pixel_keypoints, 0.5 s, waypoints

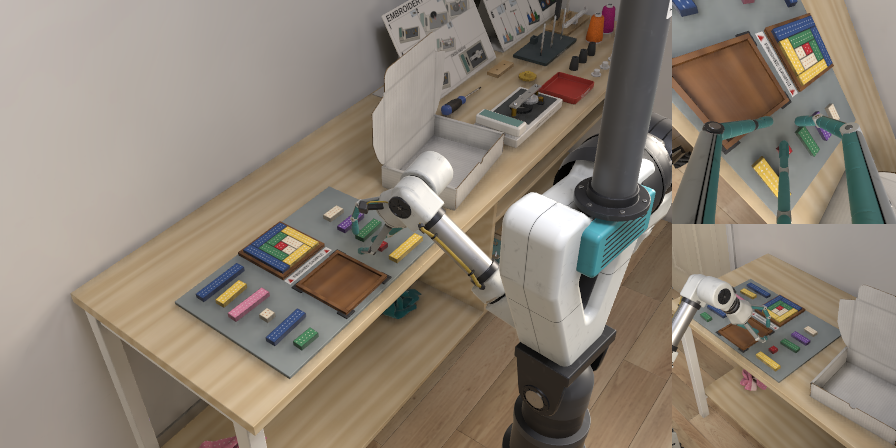R 63 35 1589, -37 43 82, 25 -81 53, 38, tips 0 -26 200, 22 13 200, -22 13 199. Base. Camera 1094, -6 -78 -63

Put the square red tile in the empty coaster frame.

R565480528538528528544500526t500501500i500500500m500500501 B500500500
